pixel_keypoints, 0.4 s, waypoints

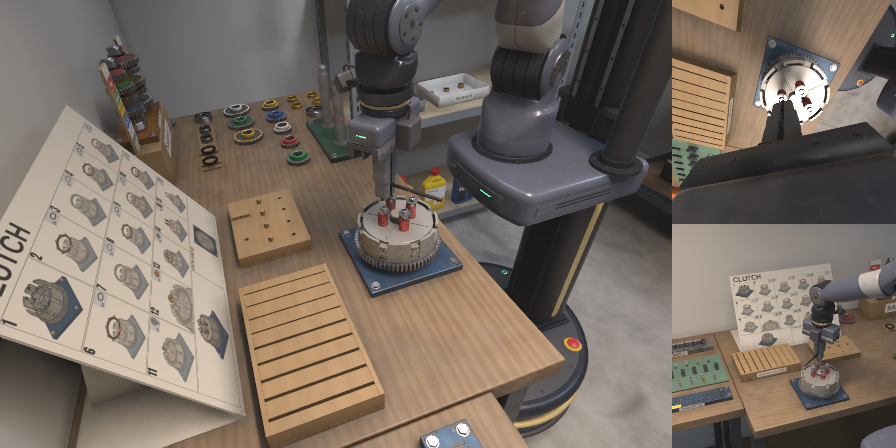R 72 -53 581, 8 78 62, 59 -54 60, 4. Base. Camera 1344, -8 -78 -63

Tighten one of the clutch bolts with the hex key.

R548330502551452502545442502 B500500500
